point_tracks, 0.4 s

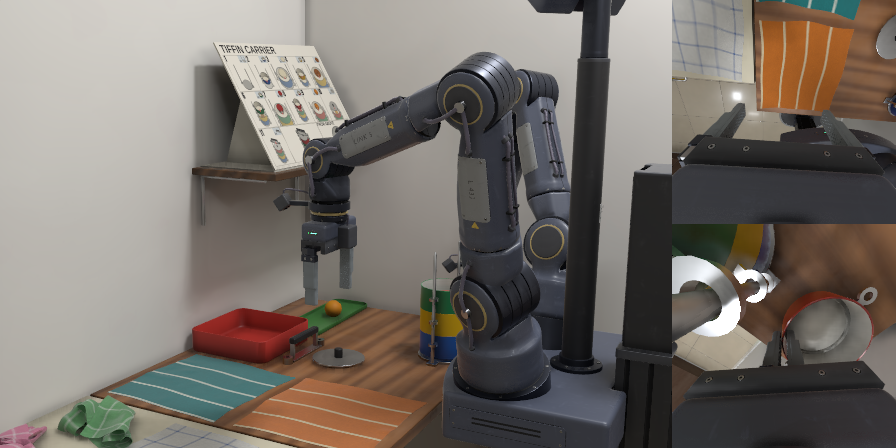R 334 230 1961, -1 98 18, -32 -17 93, 7. L -12 111 1463, -1 98 19, 47 -16 87, 110. Base. Camera 625, 1 -98 -18
0: (484.0, 272.7, 1.939)
1: (485.0, 325.8, 1.949)
2: (479.1, 322.4, 1.974)
10: (328.4, 218.7, 1.441)
11: (345.9, 279.9, 1.519)
12: (309.0, 297.4, 1.407)
base: (0.000, 0.000, 0.000)

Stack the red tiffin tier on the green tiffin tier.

0: (484.3, 268.9, 1.937)
1: (484.4, 321.6, 1.950)
2: (480.2, 319.1, 1.969)
10: (328.3, 218.7, 1.441)
11: (345.8, 279.9, 1.519)
12: (308.9, 297.4, 1.407)
